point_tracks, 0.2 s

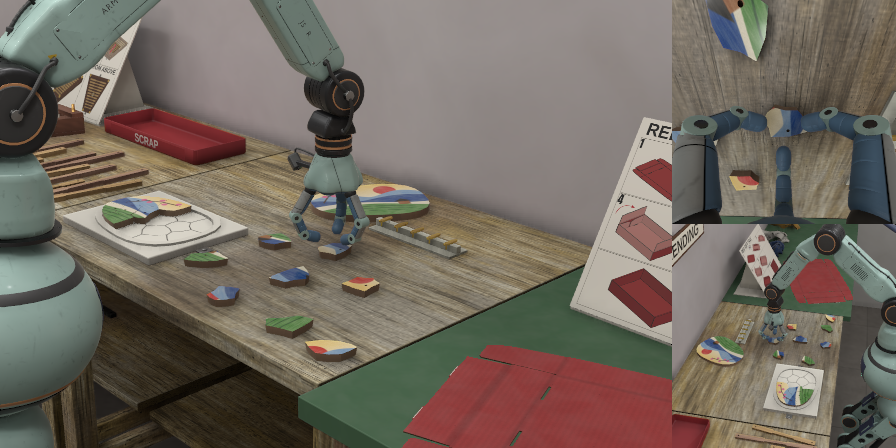R -5 25 1737, -1 94 35, 96 -9 26, 42, tips 0 -29 133, 25 14 133, -25 14 133. Base. Camera 660, 1 -94 -35
0: (332.4, 168.8, 1.695)
1: (313.8, 240.0, 1.729)
2: (349.7, 236.5, 1.745)
3: (0.000, -0.029, 0.133)
4: (0.025, 0.014, 0.133)
5: (-0.025, 0.014, 0.133)
base: (0.000, 0.000, 0.000)

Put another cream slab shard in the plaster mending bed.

0: (331.8, 170.6, 1.695)
1: (311.7, 241.9, 1.729)
2: (350.7, 238.2, 1.746)
3: (0.000, -0.033, 0.134)
4: (0.029, 0.016, 0.134)
5: (-0.029, 0.017, 0.134)
